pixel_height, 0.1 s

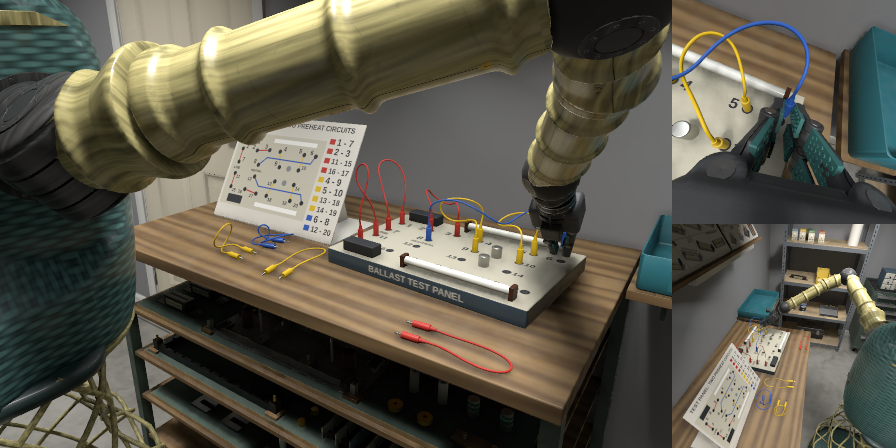R 428 356 916, 41 72 57, 82 0 -58, 11. Base. Camera 441, -1 33 95, 100 2 0

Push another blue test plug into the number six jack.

R561241082499500501489 B500500500
